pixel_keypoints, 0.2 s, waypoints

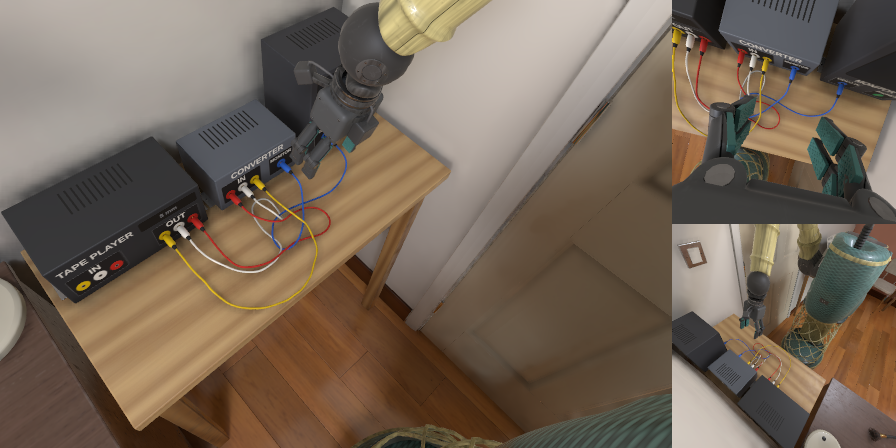R -19 -121 675, -28 35 89, 72 -54 44, 79. Camera 679, 9 -53 -84

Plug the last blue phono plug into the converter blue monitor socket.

R524320461465414455524358479
